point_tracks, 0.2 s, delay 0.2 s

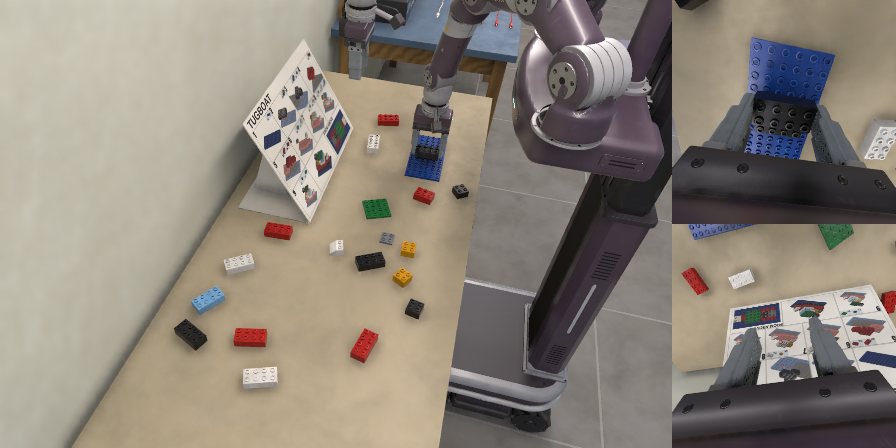R 53 -371 1284, -1 71 71, -26 68 -68, 54. L 250 -203 1475, -2 71 70, -97 -19 17, 62. Base. Camera 954, 2 -71 -71
0: (359.6, 17.1, 1.199)
1: (360.9, 59.1, 1.309)
2: (353.5, 74.2, 1.259)
10: (433.0, 110.6, 1.391)
11: (411.7, 145.8, 1.482)
12: (441.9, 150.8, 1.468)
base: (0.000, 0.000, 0.000)

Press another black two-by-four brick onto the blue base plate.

0: (359.6, 17.2, 1.199)
1: (360.9, 59.0, 1.309)
2: (353.5, 74.2, 1.259)
10: (432.1, 114.9, 1.401)
11: (412.9, 150.0, 1.492)
12: (439.0, 154.3, 1.479)
base: (0.000, 0.000, 0.001)
